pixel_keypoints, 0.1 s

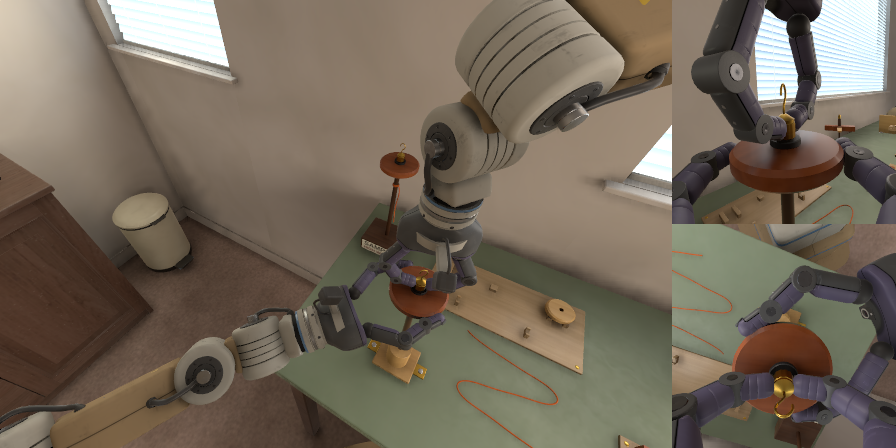R 118 89 437, 0 69 72, -97 -16 15, 10, tips 0 -14 129, 0 13 130. L 119 97 448, 95 -31 10, 29 69 -66, 76, tips 0 48 146, 0 -44 146. Base. Head -12 46. Camera 654, 0 -69 -72

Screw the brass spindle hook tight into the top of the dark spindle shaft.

R602505504587596498575584507t500508495i500488493 L503640502593636515568567493t500473497i500537490 B500500500
